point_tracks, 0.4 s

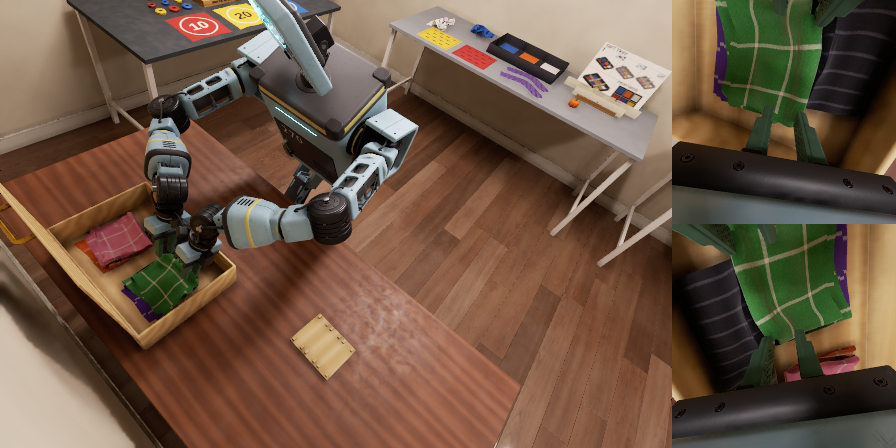R -494 76 1041, -33 80 51, -53 29 -79, 26. L -410 136 1016, -45 70 56, 53 -29 80, 26. Base. Camera 1005, 19 -62 -76
0: (167.7, 215.8, 0.980)
1: (170.9, 246.6, 1.059)
2: (156.4, 252.1, 1.023)
10: (199.8, 242.9, 0.949)
11: (196.2, 268.1, 1.034)
12: (182.2, 274.5, 0.998)
base: (0.000, 0.000, 0.000)

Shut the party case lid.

0: (167.5, 206.4, 0.959)
1: (171.5, 238.6, 1.039)
2: (156.6, 244.0, 1.002)
10: (200.1, 234.4, 0.925)
11: (196.6, 260.5, 1.011)
12: (182.3, 266.9, 0.975)
